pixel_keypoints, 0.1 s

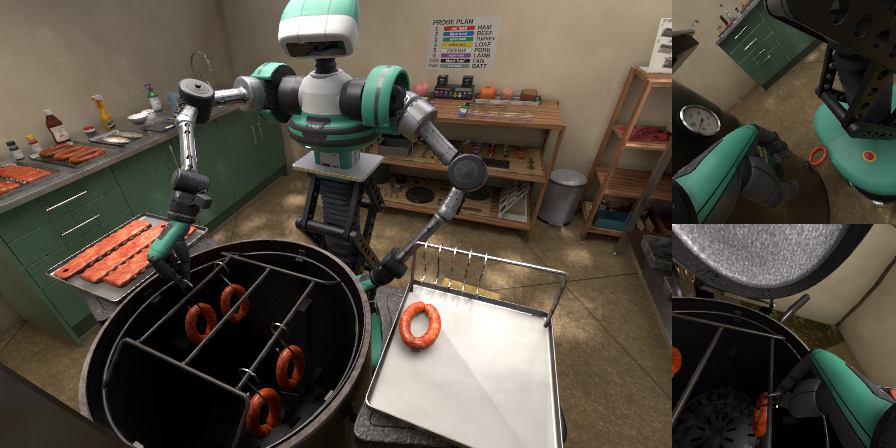R -341 130 749, 24 89 38, -72 43 -55, 0, tips 11 42 124, 17 49 125, 6 45 63, -11 43 56, -22 41 51. L 92 259 1147, 6 83 56, 92 17 -35, 31, tips 15 -24 125, 24 -70 125, 6 -70 125, -10 -40 66, -22 -39 60. Base. Camera 1566, -6 -83 -56

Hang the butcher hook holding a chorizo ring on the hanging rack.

R326524514353590513344597513t505513495i502487495m500500500r500500500l500500500 L525572500532613502520609498t500500500i500500501m500500501r500500500l500500500 B500500500
